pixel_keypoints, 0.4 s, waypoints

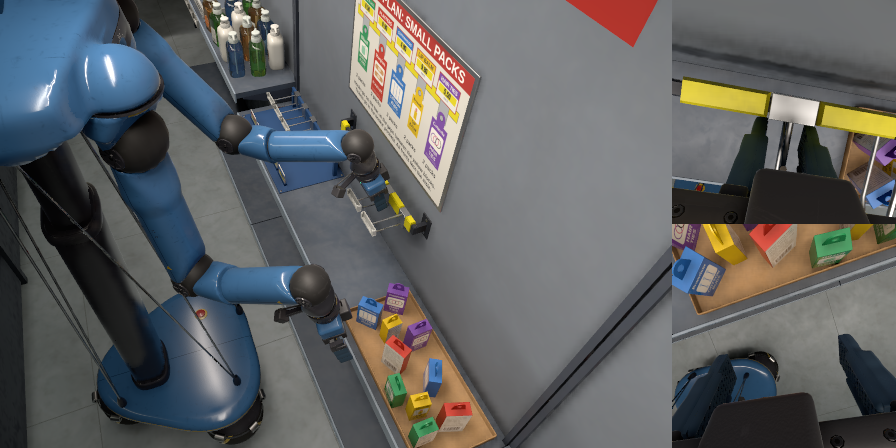R 6 241 1115, 24 58 78, 25 74 -62, 94. L 110 -61 1349, 27 52 81, 39 71 -59, 30. Base. Camera 1988, 4 -65 -76

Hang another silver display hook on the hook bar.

R488627500 L530406476544459478536439478 B500500500
